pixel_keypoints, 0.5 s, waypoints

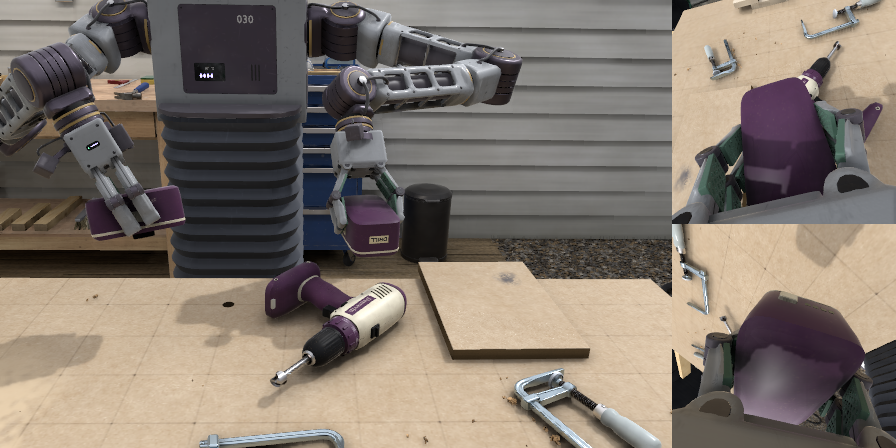R -289 -9 895, 47 86 22, -32 -6 95, 79. L 52 -6 983, 13 95 -30, -97 6 -22, 79. Camera 1324, 2 -93 -36

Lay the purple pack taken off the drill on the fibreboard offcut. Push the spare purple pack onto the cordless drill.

R285322534342405530327434507 L599413501577516506632515491
